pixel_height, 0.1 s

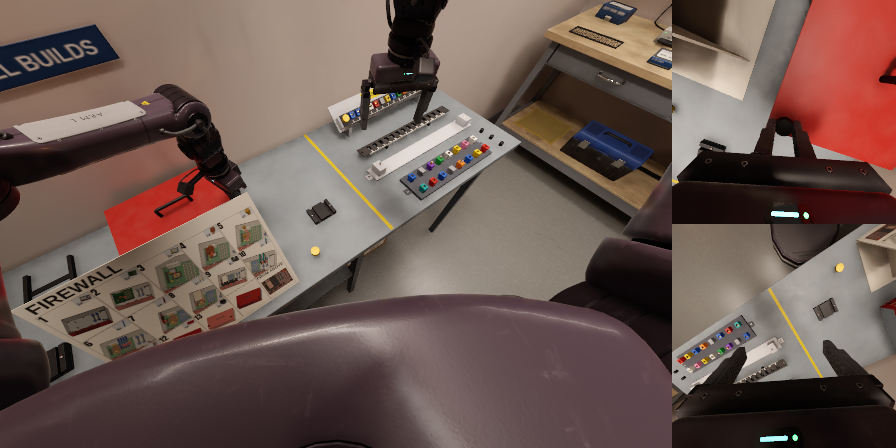R 119 325 439, 0 100 0, -99 0 -17, 110. L -290 553 391, 0 100 0, -82 0 58, 24. Base. Camera 665, 0 87 49, 100 0 0

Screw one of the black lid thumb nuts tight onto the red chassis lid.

R390119340 L235198112501523500490 B500500500
